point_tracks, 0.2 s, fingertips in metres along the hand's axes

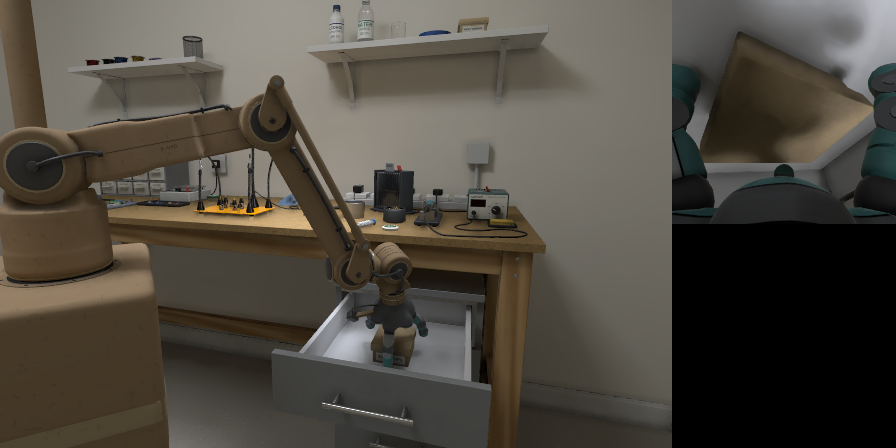R 141 277 979, 9 88 46, 30 -46 83, 132, tips 0 -76 119, 67 38 120, -66 38 120. Camera 1039, 0 -98 -19
0: (391.5, 297.0, 0.924)
1: (386.7, 359.3, 0.916)
2: (397.9, 315.7, 1.043)
3 thumb: (0.000, -0.076, 0.119)
4 index: (0.067, 0.038, 0.120)
5 middle: (-0.066, 0.038, 0.120)

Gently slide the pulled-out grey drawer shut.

0: (391.6, 287.9, 0.916)
1: (386.8, 350.6, 0.908)
2: (398.0, 307.9, 1.034)
3 thumb: (0.000, -0.076, 0.120)
4 index: (0.066, 0.038, 0.120)
5 middle: (-0.065, 0.038, 0.120)
